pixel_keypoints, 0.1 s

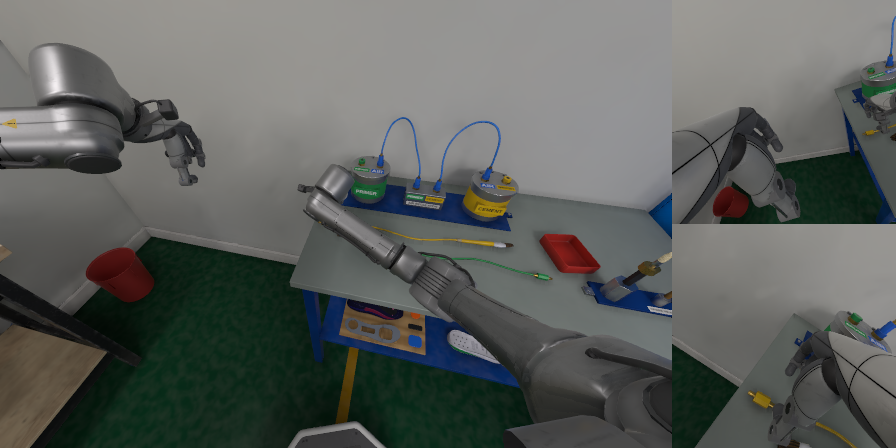R -24 -41 854, -12 68 72, 17 -70 69, 27, tips 15 21 122, 17 81 123, 7 47 80, -11 43 71. L -291 -108 538, 14 68 72, 13 71 -70, 27, tips 15 -21 122, 17 -81 123, 7 -47 80, -11 -44 71. Base. Camera 642, 0 -70 -71

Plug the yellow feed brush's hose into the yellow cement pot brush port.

R496446520491495514493478521t500500500i500500500m500500500r500500499 L328340500360431504366415496t500500500i500500500m500500500r500500500 B500500500
